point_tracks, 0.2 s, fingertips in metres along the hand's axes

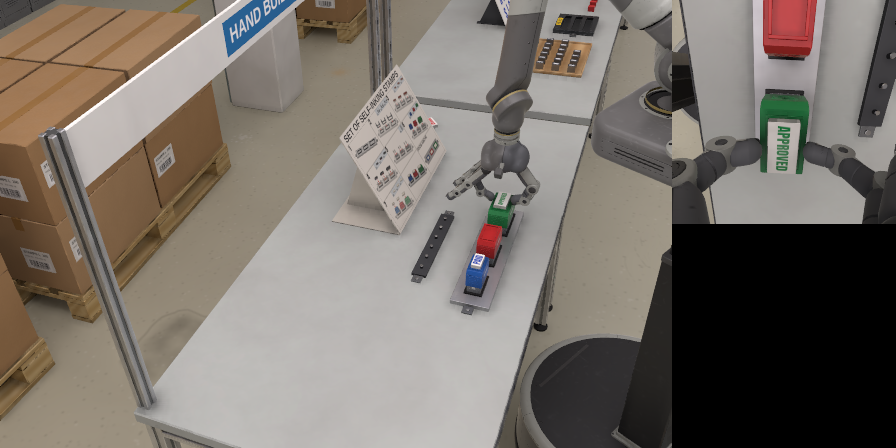R 414 -59 1819, 8 80 60, -92 -18 36, 40, tips 0 -34 158, 30 123 159, 0 29 160, -30 122 160. Base. Camera 2028, -7 -79 -60
0: (504.0, 158.3, 1.747)
1: (513.1, 201.3, 1.808)
2: (489.0, 197.2, 1.829)
3 thumb: (0.000, -0.034, 0.158)
4 index: (0.030, 0.123, 0.159)
5 middle: (0.000, 0.029, 0.160)
6 ring: (-0.030, 0.122, 0.160)
base: (0.000, 0.000, 0.000)

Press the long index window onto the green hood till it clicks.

0: (505.1, 149.3, 1.745)
1: (509.9, 192.0, 1.809)
2: (494.1, 189.3, 1.823)
3 thumb: (0.000, -0.023, 0.154)
4 index: (0.030, 0.118, 0.162)
5 middle: (0.000, 0.014, 0.154)
6 ring: (-0.030, 0.119, 0.162)
